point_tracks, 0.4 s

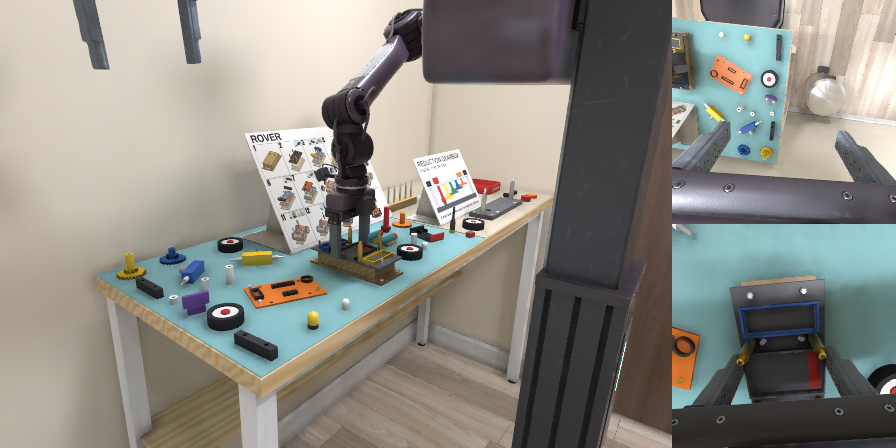R 30 48 935, -1 96 30, 64 -22 74, 83. L -224 -202 529, 3 93 38, -62 32 -72, 110. Base. Camera 364, 1 -96 -29
0: (350.3, 190.4, 0.899)
1: (333.5, 252.1, 0.897)
2: (363.4, 239.5, 0.973)
10: (127.5, -61.8, 0.483)
11: (93.9, 57.4, 0.482)
12: (194.8, 52.8, 0.575)
base: (0.000, 0.000, 0.000)

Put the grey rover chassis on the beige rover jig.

0: (350.2, 190.4, 0.899)
1: (335.1, 251.3, 0.900)
2: (361.8, 240.1, 0.968)
10: (145.5, 12.4, 0.510)
11: (122.3, 128.3, 0.521)
12: (215.2, 105.3, 0.603)
